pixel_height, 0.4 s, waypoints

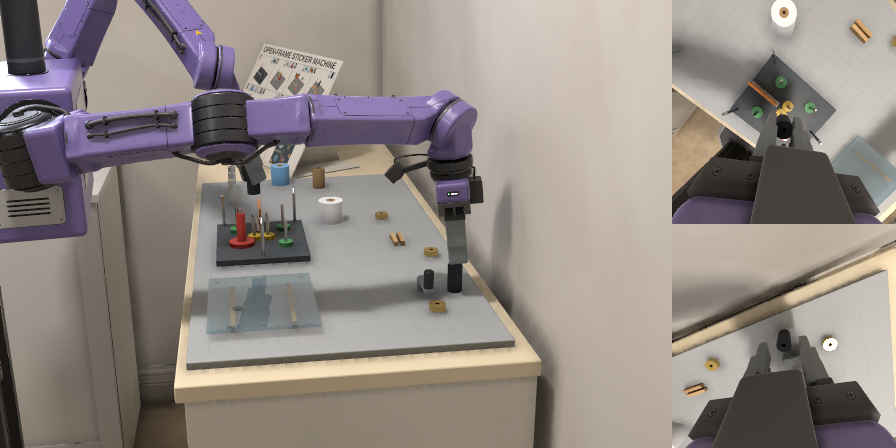R 181 493 1324, 10 100 -1, -8 0 -100, 43. L -158 425 1552, 25 95 19, 59 0 -80, 22. Base. Camera 574, -1 32 95, 100 2 0

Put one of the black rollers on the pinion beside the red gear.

R458249081500501500500 L250186126499499501491
